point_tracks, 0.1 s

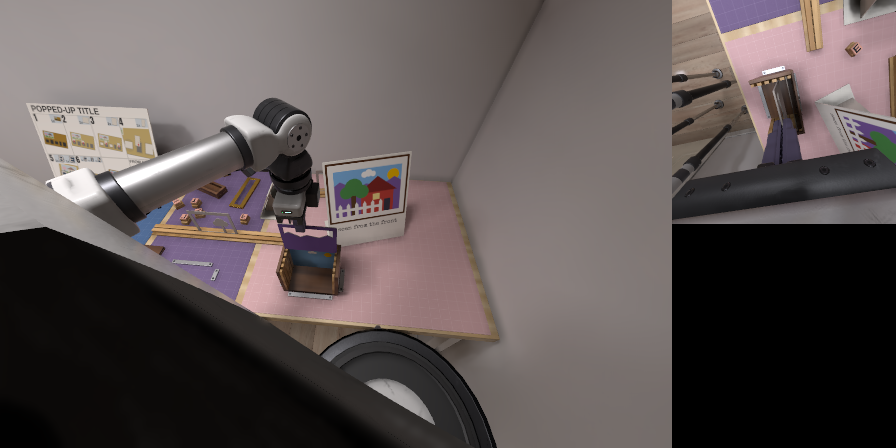R -77 3 511, 0 62 78, 10 -78 62, 1. Base. Head 28 51. Camera 626, 0 -62 -78
0: (291.8, 182.3, 0.417)
1: (298.6, 228.2, 0.504)
2: (300.4, 220.6, 0.517)
base: (0.000, 0.000, 0.000)
head: (0.491, 0.898)

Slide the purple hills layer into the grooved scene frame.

0: (291.7, 184.0, 0.422)
1: (298.5, 229.2, 0.509)
2: (300.2, 222.0, 0.521)
